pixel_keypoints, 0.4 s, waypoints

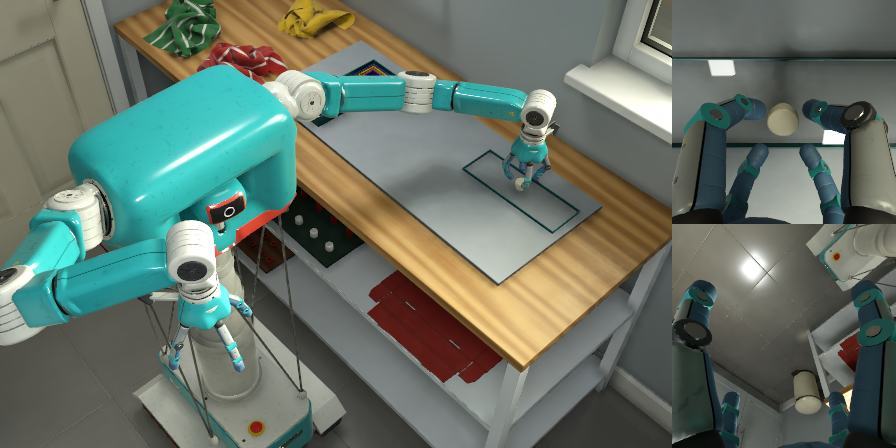R -201 182 1278, 2 67 75, 74 -51 44, 126, tips 0 -73 123, 72 0 123, 0 72 123, -72 0 123. L 466 -120 1966, 2 66 75, 100 4 -6, 45, tips 0 29 123, 29 0 123, 0 -29 123, -29 0 123. Base. Camera 1459, -2 -67 -75

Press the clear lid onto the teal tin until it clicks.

R364600500338706500411629500t500500500 L691378504t500500500i500500500m500500500r500500501 B500500500
